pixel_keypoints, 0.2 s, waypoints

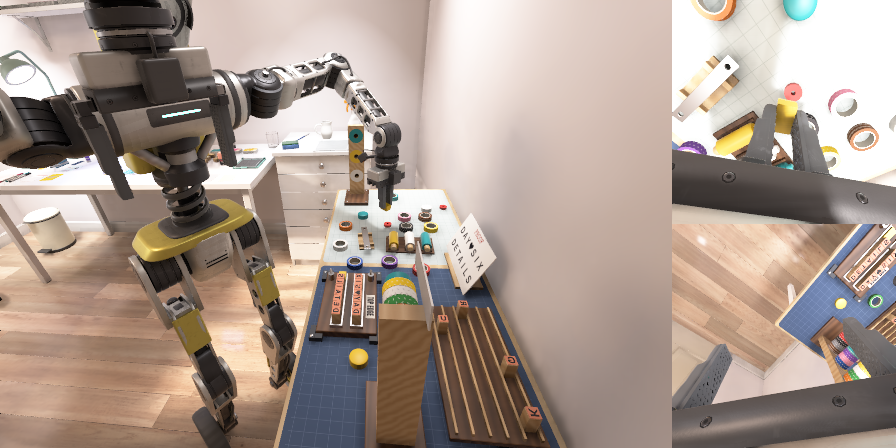R -179 -62 353, 5 86 51, 70 -39 59, 110. L 154 -66 953, 6 86 51, 80 -35 49, 17. Base. Camera 526, -5 -86 -51

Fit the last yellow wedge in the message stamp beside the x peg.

R306240500 L545421453547477450542480460 B500500500
